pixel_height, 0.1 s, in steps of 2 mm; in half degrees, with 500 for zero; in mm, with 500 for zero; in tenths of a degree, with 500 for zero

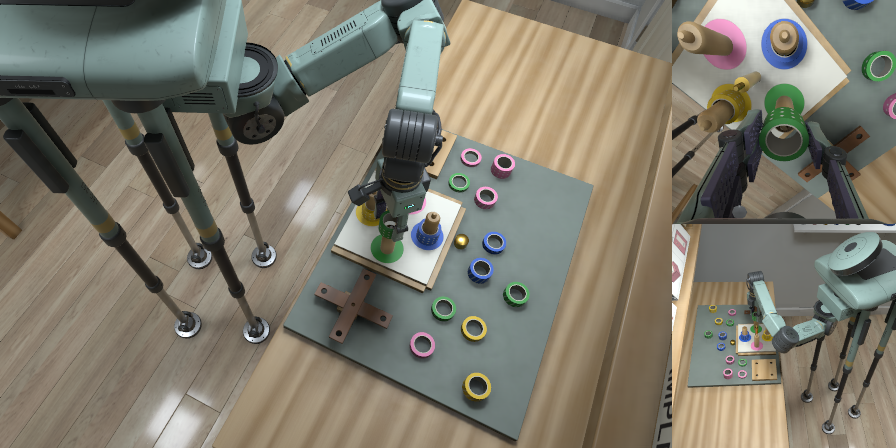R 102 812 449, 0 100 0, 32 0 -95, 43. Base. Camera 1819, 0 88 48, 100 0 0

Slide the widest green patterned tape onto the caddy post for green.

R392221502500500500496 B500500500
